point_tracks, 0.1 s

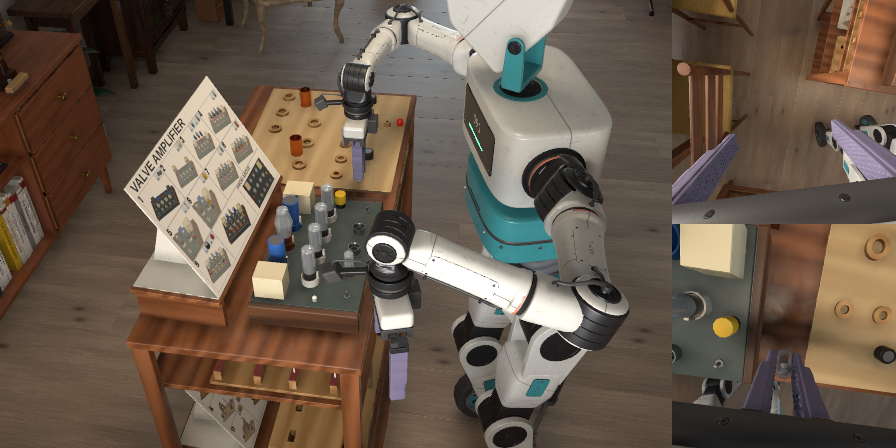R 56 -127 1886, 4 76 65, 18 -65 74, 19. L 86 215 1260, 4 76 65, -13 -64 76, 128. Base. Camera 1233, -4 -76 -65
0: (357.4, 128.7, 1.808)
1: (357.0, 175.1, 1.872)
2: (359.5, 165.4, 1.901)
10: (388.8, 305.1, 1.182)
11: (380.8, 322.6, 1.316)
12: (397.1, 393.6, 1.203)
base: (0.000, 0.000, 0.000)

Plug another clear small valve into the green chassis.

0: (359.9, 137.3, 1.761)
1: (360.1, 182.3, 1.832)
2: (361.5, 177.1, 1.847)
10: (388.8, 305.1, 1.181)
11: (380.7, 322.6, 1.315)
12: (397.1, 393.6, 1.203)
